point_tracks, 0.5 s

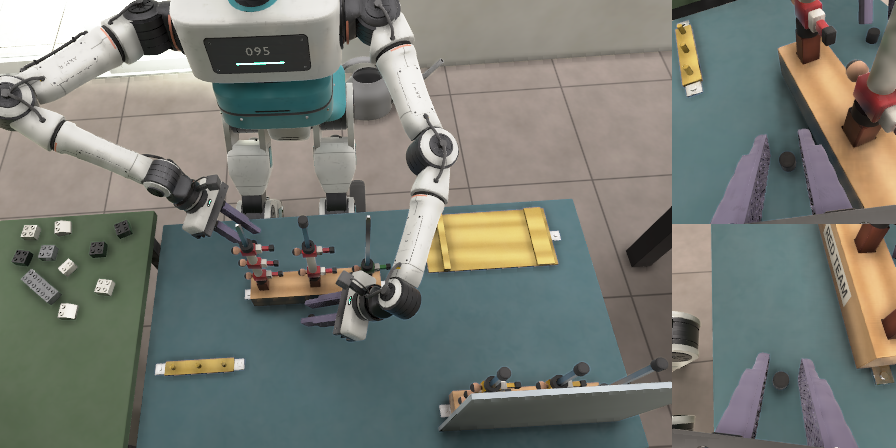R -198 31 1229, 60 48 64, -21 87 -46, 30. L -56 192 1134, -66 22 72, 21 -87 46, 30. Base. Camera 1835, -4 -47 -88
0: (212.1, 210.9, 1.151)
1: (253.4, 226.9, 1.240)
2: (247.3, 245.8, 1.217)
10: (346.9, 306.0, 1.048)
11: (311.9, 301.2, 1.145)
12: (306.6, 322.9, 1.122)
base: (0.000, 0.000, 0.000)

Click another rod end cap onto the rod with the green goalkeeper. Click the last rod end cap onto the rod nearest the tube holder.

0: (215.4, 217.6, 1.178)
1: (253.9, 238.3, 1.260)
2: (251.5, 245.7, 1.250)
10: (347.6, 311.4, 1.074)
11: (311.9, 311.7, 1.165)
12: (309.4, 322.2, 1.154)
